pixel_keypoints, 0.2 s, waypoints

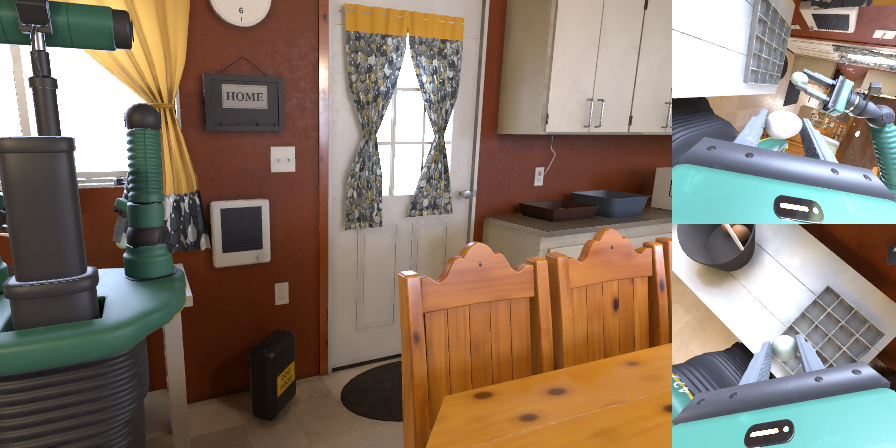R -736 45 1546, -37 90 24, 18 -18 97, 39. L -906 13 1389, 81 39 45, 43 -90 1, 54. Base. Camera 1307, 0 -98 -20

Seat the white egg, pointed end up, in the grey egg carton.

R301481526289529533299523525 L164482500214491500204519500 B500500500
